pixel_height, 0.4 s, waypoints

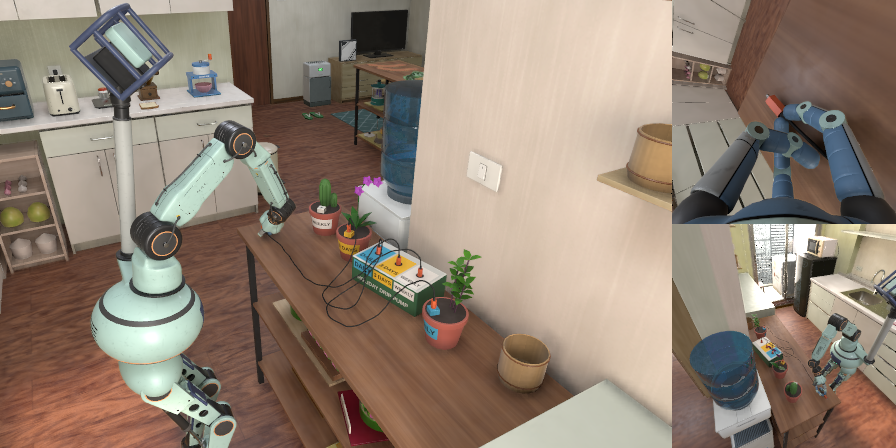R -274 1001 1768, -36 69 62, 36 72 -60, 14, tips 0 27 100, 10 2 144, -8 1 143. Base. Camera 1017, 1 48 88, 100 -1 0

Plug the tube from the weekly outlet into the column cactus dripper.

R272219065516476460486t500500500i491499496m510498494 B500500500
